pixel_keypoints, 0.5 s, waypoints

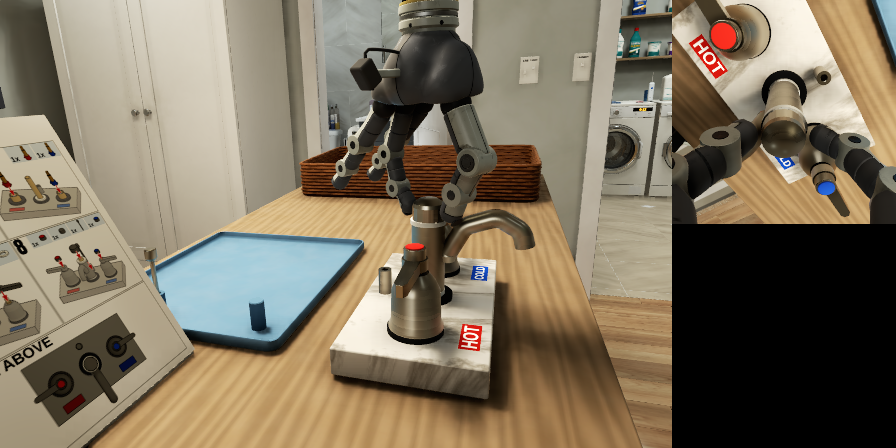R 104 -28 528, 6 96 28, -60 -19 78, 41, tips 0 -33 176, 30 124 157, 0 31 178, -30 125 157. Base. Camera 1117, -5 -96 -28

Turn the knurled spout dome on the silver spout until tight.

R591298501608468509575458494t500505500i500500500m500494500r500499500 B500500500
